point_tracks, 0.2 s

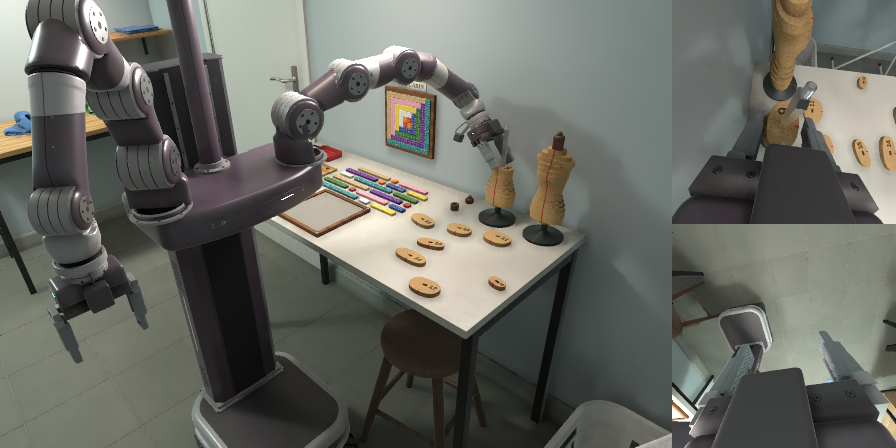R -358 176 770, 6 87 49, -74 37 -56, 94. L 481 -180 1414, 44 89 -12, -81 33 -48, 54. Base. Camera 1514, -6 -87 -49
0: (84.8, 272.2, 0.711)
1: (143.2, 317.2, 0.802)
2: (70.8, 353.0, 0.738)
10: (480.8, 125.1, 1.429)
11: (492.2, 164.4, 1.396)
12: (508.7, 157.4, 1.432)
base: (0.000, 0.000, 0.000)

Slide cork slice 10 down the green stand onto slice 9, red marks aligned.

0: (84.6, 272.0, 0.711)
1: (143.1, 317.1, 0.802)
2: (70.7, 352.9, 0.738)
10: (471.4, 115.8, 1.434)
11: (482.5, 154.6, 1.398)
12: (500.3, 147.4, 1.437)
